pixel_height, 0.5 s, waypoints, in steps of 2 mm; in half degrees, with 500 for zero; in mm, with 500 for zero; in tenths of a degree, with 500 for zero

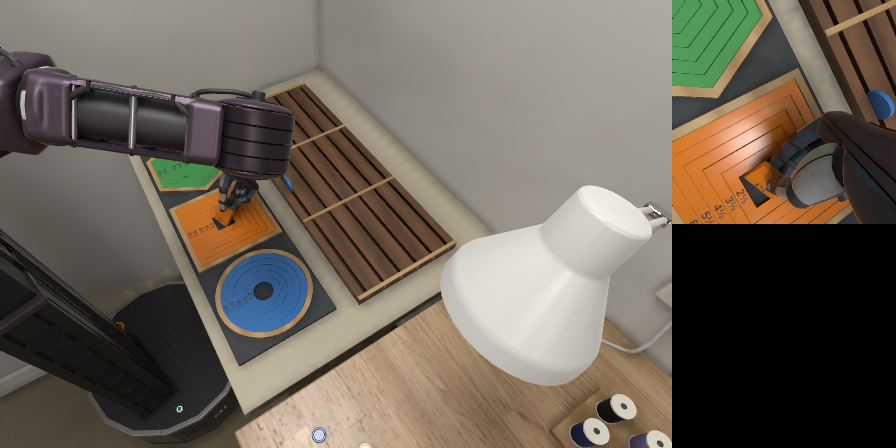R -236 665 519, -41 74 -53, 47 67 58, 2, tips 13 32 104, 20 47 105, 6 47 105, -9 35 47, -18 35 43. Base. Camera 1567, -1 82 58, 100 1 0

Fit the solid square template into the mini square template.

R225209450500538500498t500505498i499497499m499498498r500500500l500500500
